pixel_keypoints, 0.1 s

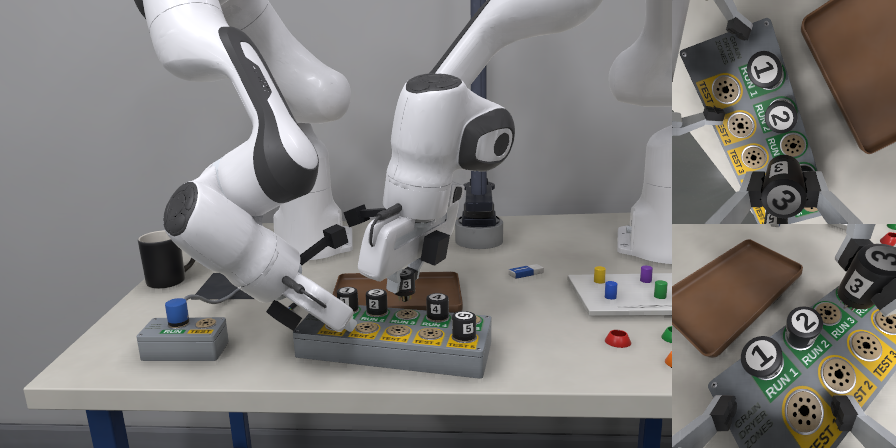R -9 128 921, 65 53 54, 51 22 -83, 80. L 97 77 899, -9 91 40, 61 -27 75, 31. Camera 444, -7 -96 -29

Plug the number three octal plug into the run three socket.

R436570500 L577469502572577493563584522
